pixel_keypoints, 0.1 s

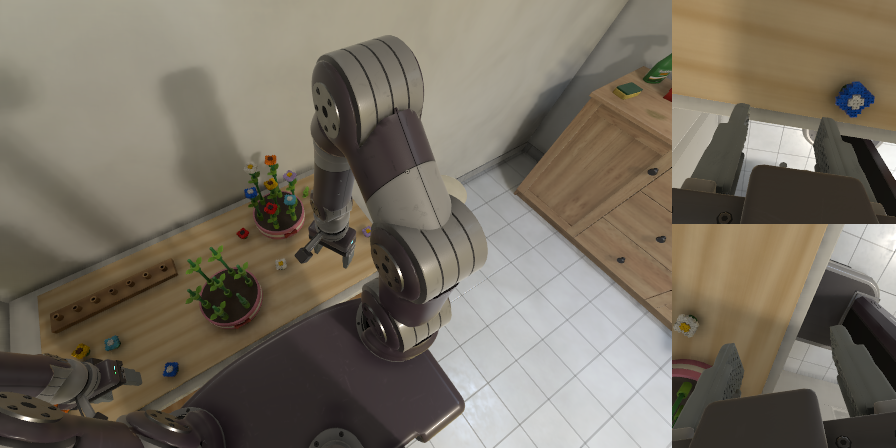R -8 75 740, 0 53 85, 87 42 -26, 70. L -486 369 681, -1 52 85, 86 -43 27, 53. Base. Camera 880, 0 -52 -85

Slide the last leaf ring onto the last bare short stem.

R495507499480532499512556499 L248736500302727500269756500 B500453500
